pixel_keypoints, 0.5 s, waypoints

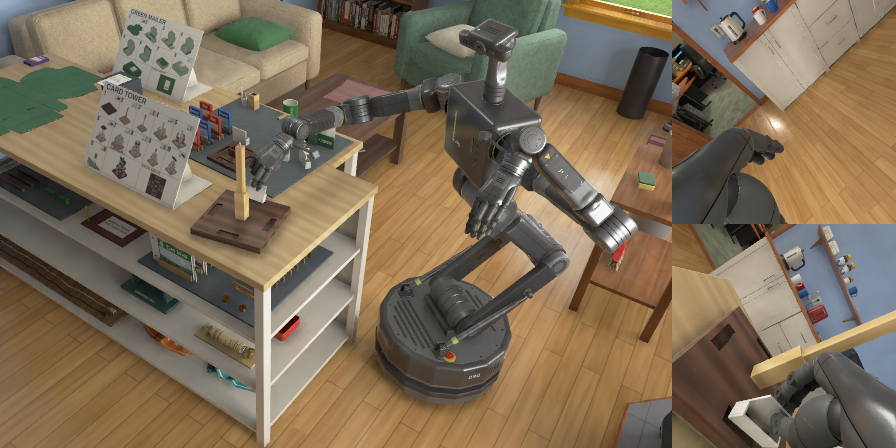R -247 -122 1945, -54 76 37, -24 28 -93, 0, tips 15 40 124, 23 54 125, 6 54 124, -10 43 56, -22 42 51. L 363 -9 1526, -7 79 61, 66 -42 62, 96, tips 15 12 123, 21 -106 124, 4 -106 125, -13 -107 122, -28 -104 102. Base. Camera 1183, 7 -79 -60

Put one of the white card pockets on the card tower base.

R441398503423442503421444503t501510497i499496499m500495498r500500500l500500500 L655433500 B500500500
